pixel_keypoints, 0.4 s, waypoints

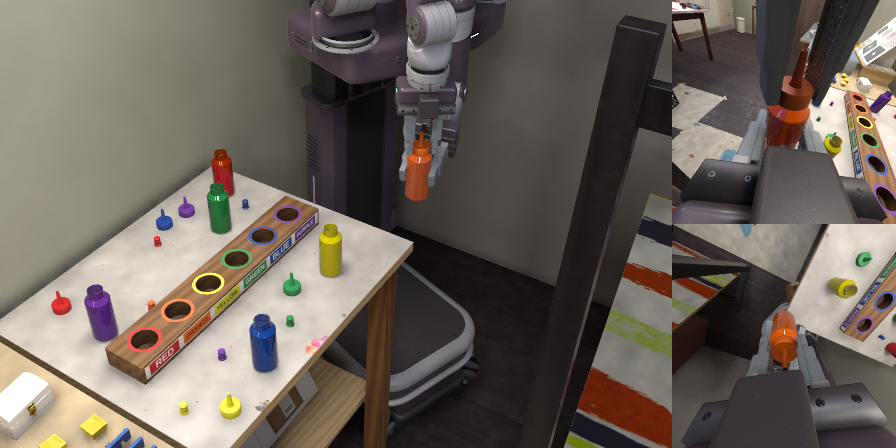R 147 -137 1352, -1 78 62, -100 3 -4, 32. L 146 -89 1391, -33 77 -55, -94 -21 27, 41. Base. Camera 997, 0 -79 -62

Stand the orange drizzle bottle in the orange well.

R588288501588383497578378504 L598354500566420499595428501 B500500500
